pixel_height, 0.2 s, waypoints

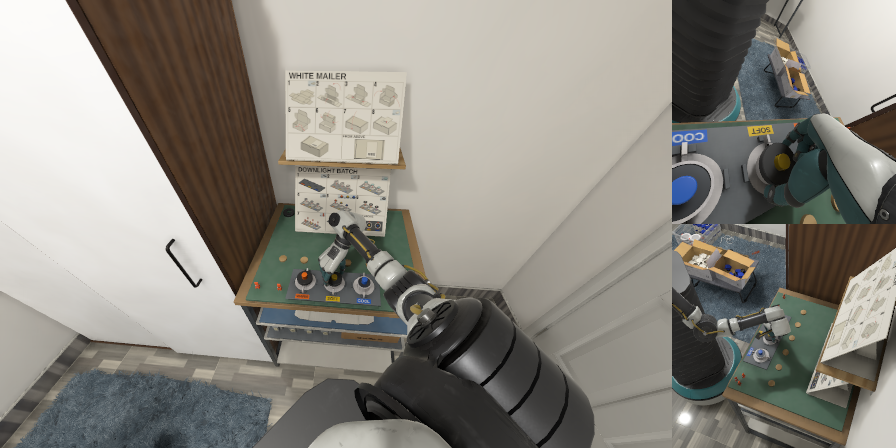R -8 697 475, 1 100 0, -72 1 -69, 40, tips 15 7 125, 15 80 126, 6 44 74, -10 40 66, -22 39 59. Base. Head -43 42. Camera 754, 0 67 74, 100 0 0

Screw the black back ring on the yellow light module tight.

R333277057500556501481t501513499i501490499m500500497r500500497l501500498 B500500500
